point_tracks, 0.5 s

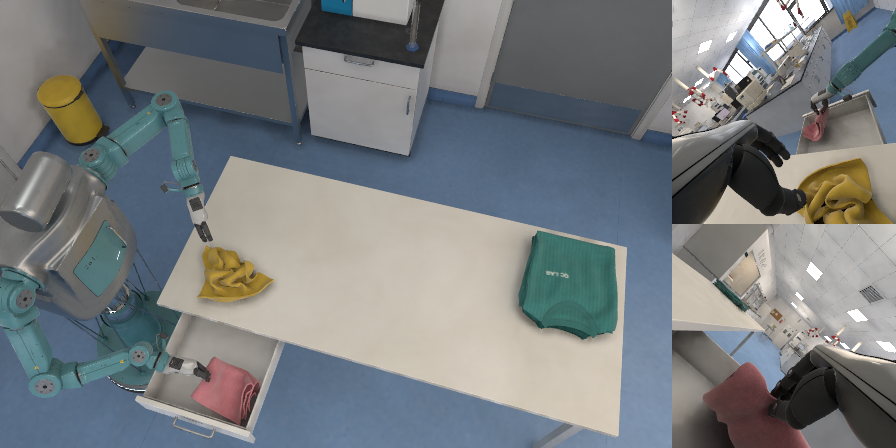R -426 498 1841, 54 56 63, 79 -8 -60, 3, tips 14 32 124, 21 48 125, 4 52 127. L -438 27 1868, 10 65 76, -38 -68 63, 45, tips 15 -17 124, 21 -77 125, 4 -77 125. Base. Camera 2678, -3 -52 -85
0: (179.2, 360.0, 1.765)
1: (202.9, 374.5, 1.848)
2: (207.5, 375.1, 1.834)
3: (0.014, 0.032, 0.124)
4: (0.021, 0.048, 0.125)
5: (0.004, 0.052, 0.127)
10: (193.2, 207.0, 1.777)
11: (201.3, 224.4, 1.889)
12: (205.7, 237.9, 1.848)
13: (0.015, -0.017, 0.124)
14: (0.021, -0.077, 0.125)
15: (0.004, -0.077, 0.125)
base: (0.000, 0.000, 0.000)

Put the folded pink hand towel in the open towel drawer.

0: (175.0, 360.8, 1.794)
1: (196.2, 374.9, 1.882)
2: (200.4, 375.6, 1.871)
3: (0.019, 0.069, 0.107)
4: (0.018, 0.025, 0.112)
5: (0.005, 0.036, 0.118)
10: (193.1, 207.0, 1.777)
11: (201.2, 224.4, 1.889)
12: (205.7, 237.9, 1.848)
